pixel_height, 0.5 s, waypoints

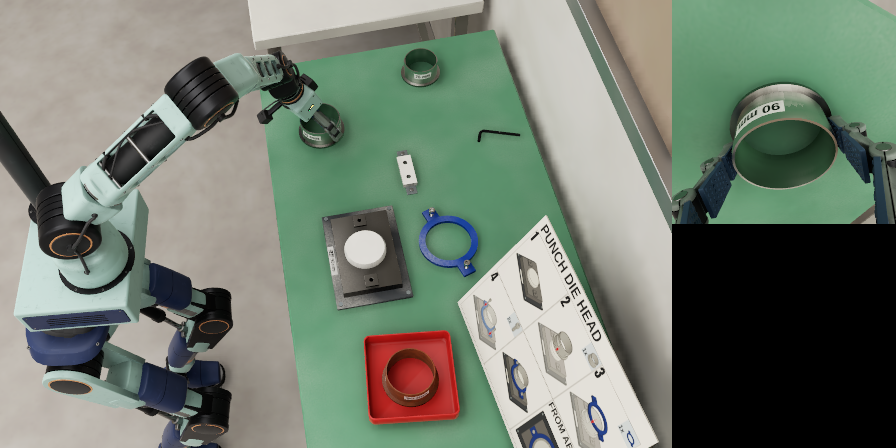R -152 1416 1169, 25 93 26, -71 0 70, 95. Base. Camera 1446, -7 85 53, 100 8 0

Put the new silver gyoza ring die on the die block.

R317106102500503500485
